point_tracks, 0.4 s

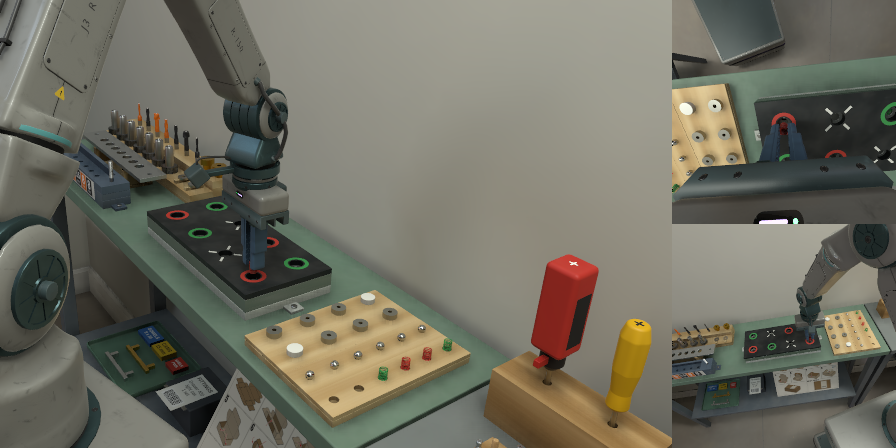R -122 50 1019, -6 91 42, -60 -37 71, 11. Base. Camera 552, 6 -91 -42
0: (253.9, 181.6, 0.969)
1: (258.1, 261.2, 1.008)
2: (247.5, 252.8, 1.030)
base: (0.000, 0.000, 0.000)

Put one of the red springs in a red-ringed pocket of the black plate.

0: (254.6, 187.6, 0.972)
1: (258.1, 266.2, 1.012)
2: (248.9, 258.8, 1.031)
